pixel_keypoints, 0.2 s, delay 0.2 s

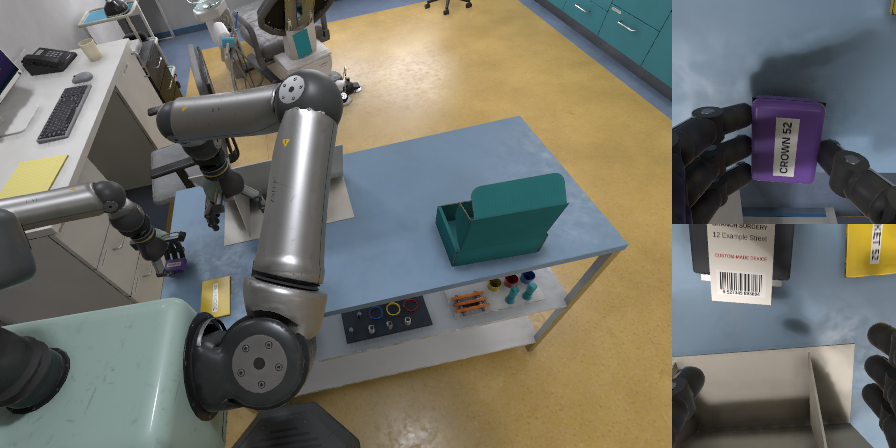R -245 -26 921, 13 61 78, -98 21 -1, 109, tips 0 -64 145, 23 62 147, 0 62 147, -23 62 147. L -489 120 1082, 12 60 79, 9 79 -61, 41, tips 0 30 145, 23 -28 146, 0 -28 147, -23 -28 147. Base. Camera 893, -13 -61 -78

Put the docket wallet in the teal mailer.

R386434500430475500377492500t500500500i500500500m500500500r500501500 L298521441323566450327545442t500491498i500506499m500505499r500505499 B500500500
